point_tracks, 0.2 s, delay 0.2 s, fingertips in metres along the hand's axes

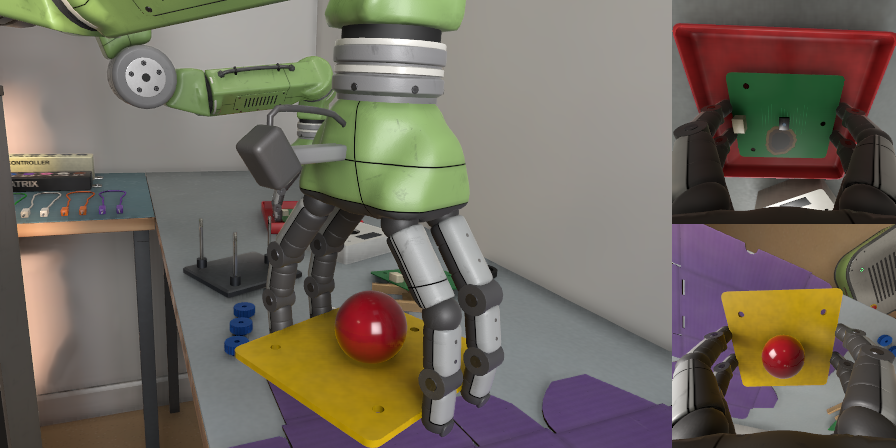R 20 76 323, -5 96 26, -70 -22 68, 110, tips 19 -64 148, 18 62 147, -18 62 147, -18 -64 147. L -52 -23 1049, -4 96 26, 98 -1 21, 114, tips 18 65 147, 18 -65 147, -18 -65 147, -18 65 146. Base. Camera 270, 4 -96 -26
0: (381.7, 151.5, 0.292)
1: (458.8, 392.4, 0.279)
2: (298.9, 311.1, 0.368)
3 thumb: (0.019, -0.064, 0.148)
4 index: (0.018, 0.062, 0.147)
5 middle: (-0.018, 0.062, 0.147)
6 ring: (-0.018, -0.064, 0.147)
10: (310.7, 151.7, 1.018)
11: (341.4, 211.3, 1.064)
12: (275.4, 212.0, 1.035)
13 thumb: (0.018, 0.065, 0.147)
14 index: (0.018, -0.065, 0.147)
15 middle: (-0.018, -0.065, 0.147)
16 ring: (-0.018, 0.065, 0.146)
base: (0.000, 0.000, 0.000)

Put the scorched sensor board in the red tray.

0: (381.9, 150.9, 0.292)
1: (447.5, 386.1, 0.284)
2: (305.9, 314.1, 0.362)
3 thumb: (0.019, -0.047, 0.150)
4 index: (0.018, 0.034, 0.149)
5 middle: (-0.018, 0.035, 0.149)
6 ring: (-0.018, -0.030, 0.149)
10: (310.4, 152.3, 1.018)
11: (342.4, 211.9, 1.065)
12: (273.7, 212.6, 1.035)
13 thumb: (0.018, 0.068, 0.147)
14 index: (0.018, -0.067, 0.147)
15 middle: (-0.018, -0.067, 0.146)
16 ring: (-0.018, 0.066, 0.146)
